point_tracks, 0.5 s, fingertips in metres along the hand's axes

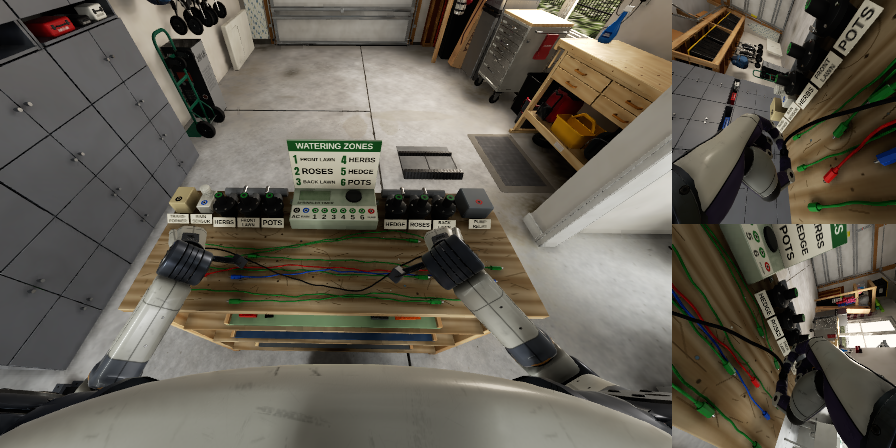R 276 88 575, 53 52 67, -6 -77 63, 1, tips 20 36 106, 21 59 109, 7 45 62, -10 44 56, -22 42 51. L -394 80 618, -54 49 69, 17 86 -47, 2, tips 18 -36 106, 20 -60 109, 7 -45 62, -10 -43 55, -22 -43 50. Base. Head 0 53. Camera 1523, 0 -60 -80
0: (431.3, 234.9, 0.494)
1: (444.1, 261.0, 0.569)
2: (441.1, 253.8, 0.582)
3 thumb: (0.020, 0.036, 0.106)
4 index: (0.021, 0.059, 0.109)
5 middle: (0.007, 0.045, 0.062)
6 ring: (-0.010, 0.044, 0.056)
7 little: (-0.022, 0.042, 0.051)
10: (196.9, 232.3, 0.535)
11: (191.5, 255.8, 0.613)
12: (192.6, 248.6, 0.623)
13 thumb: (0.018, -0.036, 0.106)
14 index: (0.020, -0.060, 0.109)
15 middle: (0.007, -0.045, 0.062)
16 ring: (-0.010, -0.043, 0.055)
17 little: (-0.022, -0.043, 0.050)
base: (0.000, 0.000, 0.000)
head: (-0.001, 0.926)

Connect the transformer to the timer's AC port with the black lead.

0: (396.8, 210.7, 0.488)
1: (398.9, 244.2, 0.573)
2: (396.5, 238.0, 0.585)
3 thumb: (0.022, 0.050, 0.098)
4 index: (0.021, 0.044, 0.099)
6 ring: (-0.010, 0.043, 0.055)
10: (158.8, 208.5, 0.521)
11: (175.1, 235.2, 0.617)
12: (174.6, 228.9, 0.624)
13 thumb: (0.020, -0.049, 0.098)
14 index: (0.021, -0.044, 0.099)
